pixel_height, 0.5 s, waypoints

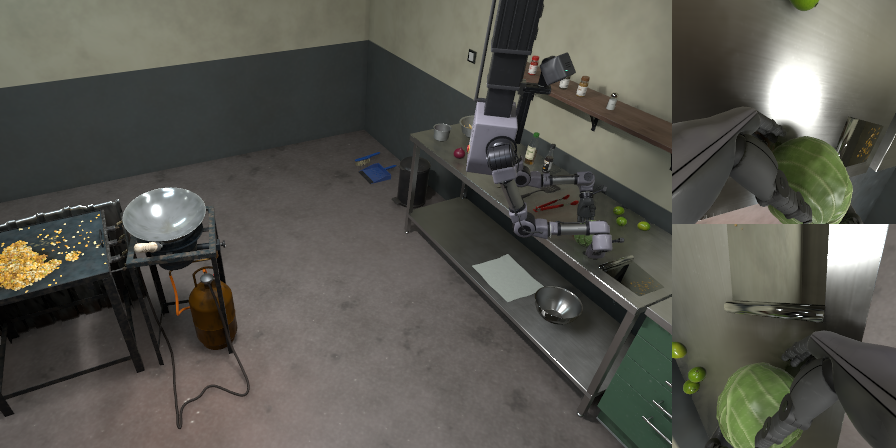R 1228 1417 1793, 28 12 95, 17 97 -17, 96, tips 15 -10 124, 26 102 125, 5 103 125, -16 102 122, -38 96 106. L 1269 1416 1943, -23 12 -96, -23 -97 -7, 96, tips 15 8 124, 26 -103 125, 5 -104 125, -16 -103 122, -39 -99 105. Base. Camera 1595, 0 59 80, 100 -1 0

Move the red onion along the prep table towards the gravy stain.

R601235234t500501501i500499500m500500500r500500500l499504499 L595209241500500500499t500501500i500500500m500501500r500500500l499500500 B500500500
